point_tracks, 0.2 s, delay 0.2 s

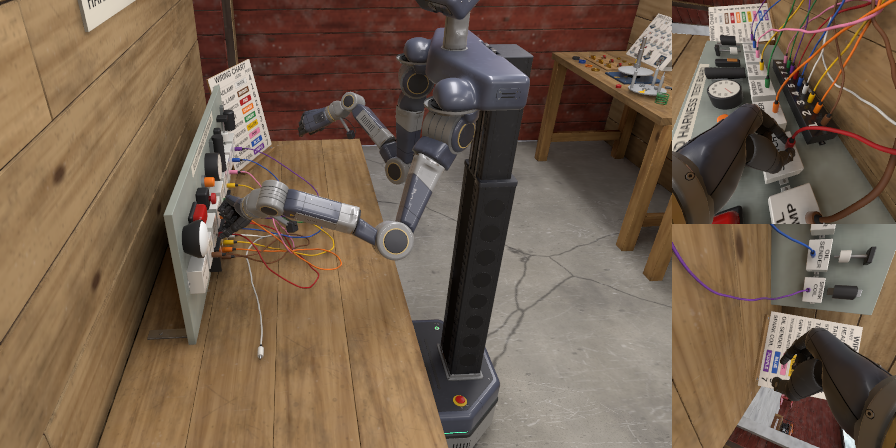R -110 -339 2018, -36 20 91, -88 25 -41, 13, tips 15 27 125, 15 66 125, 6 44 74, -10 41 66, -21 40 59. L -298 21 1417, -71 64 30, 11 52 -85, 1, tips 17 -36 123, 16 -58 125, 7 -45 63, -10 -43 56, -22 -41 51. Base. Camera 1733, 0 -85 -52
0: (316.2, 120.8, 1.909)
1: (309.5, 131.8, 2.025)
2: (301.7, 133.4, 2.011)
3: (0.015, 0.027, 0.125)
4: (0.015, 0.066, 0.125)
5: (0.006, 0.044, 0.074)
6: (-0.010, 0.041, 0.066)
7: (-0.021, 0.040, 0.059)
10: (252.5, 201.5, 1.382)
11: (221.9, 233.1, 1.408)
12: (222.4, 228.9, 1.426)
13: (0.017, -0.036, 0.123)
14: (0.016, -0.058, 0.125)
15: (0.007, -0.045, 0.063)
16: (-0.010, -0.043, 0.056)
17: (-0.022, -0.041, 0.051)
base: (0.000, 0.000, 0.000)

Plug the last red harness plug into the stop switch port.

0: (316.0, 120.9, 1.909)
1: (309.3, 131.9, 2.025)
2: (301.5, 133.5, 2.012)
3: (0.015, 0.027, 0.124)
4: (0.015, 0.065, 0.125)
7: (-0.022, 0.040, 0.058)
10: (250.8, 202.2, 1.381)
11: (220.2, 233.8, 1.407)
12: (220.6, 229.7, 1.424)
13: (0.015, -0.050, 0.119)
14: (0.018, -0.045, 0.120)
15: (0.007, -0.045, 0.064)
16: (-0.010, -0.044, 0.055)
